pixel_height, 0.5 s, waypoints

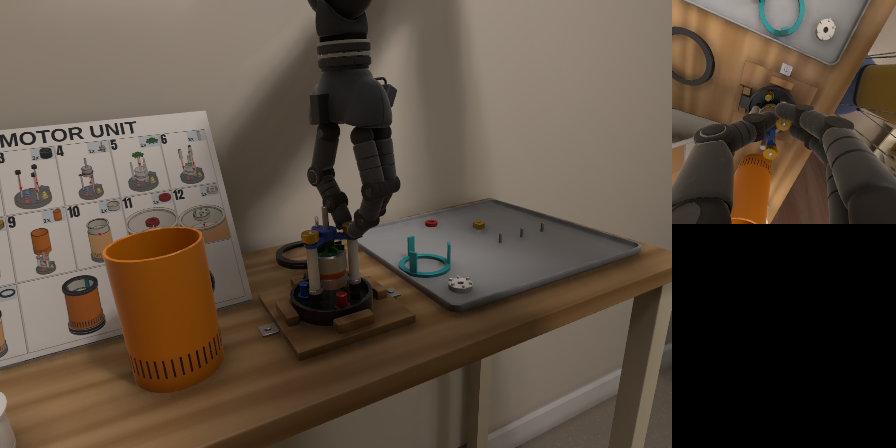R 11 173 527, 0 100 0, 67 0 -74, 7, tips 0 -21 175, 15 -2 172, -15 18 177. Base. Camera 307, -2 32 95, 100 7 0

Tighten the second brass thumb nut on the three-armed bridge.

R352216134500463500499t500501500i500500500m500501500 B500500500
